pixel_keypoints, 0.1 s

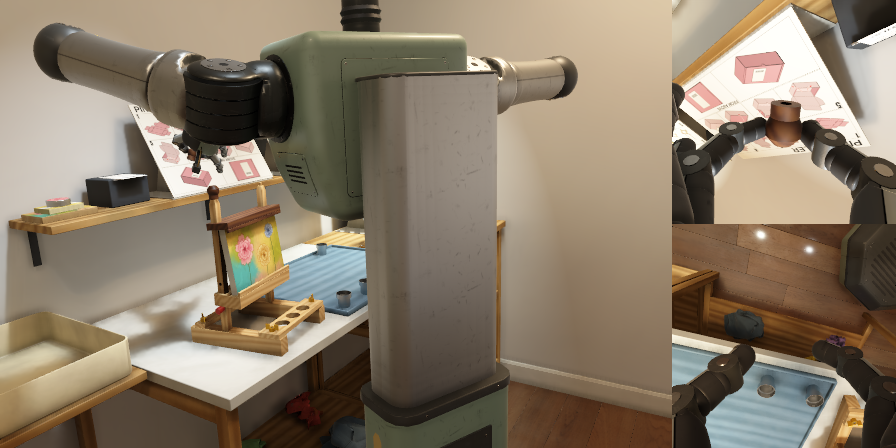R 280 -6 1456, 6 97 22, -25 22 -94, 43, tips 0 -31 145, 23 102 129, 0 29 146, -23 102 129. L -368 -187 1395, -42 20 88, -89 -29 -36, 21, tips 0 20 144, 23 -78 145, 0 -19 146, -23 -78 145. Base. Camera 560, -6 -98 -21

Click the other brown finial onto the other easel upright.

R602429500603492497601499502t500500500i500500500m500499499r500500500 L388366508374381512384386508t500476489i500500500m500538479r500499500 B500500500
